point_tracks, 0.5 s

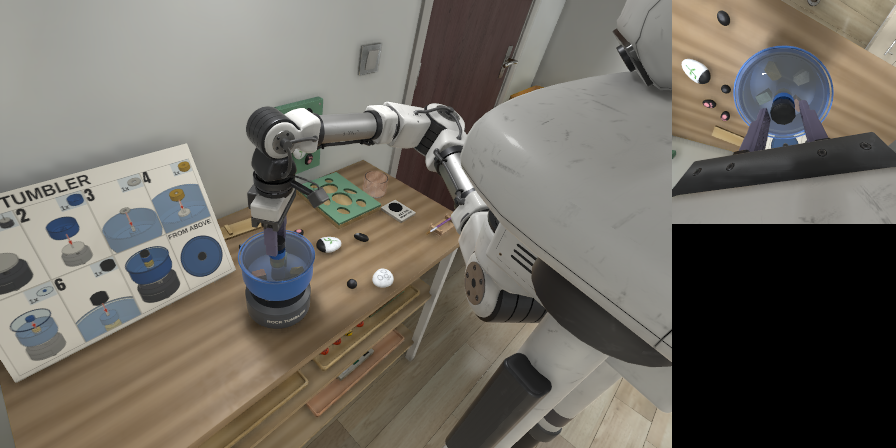R -115 32 702, -8 77 63, -19 61 -77, 42. Base. Camera 671, 8 -77 -63
0: (273.7, 187.9, 0.626)
1: (280.1, 229.8, 0.726)
2: (269.9, 250.4, 0.678)
base: (0.000, 0.000, 0.000)

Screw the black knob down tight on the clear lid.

0: (273.7, 187.6, 0.627)
1: (274.4, 235.3, 0.711)
2: (276.1, 243.6, 0.693)
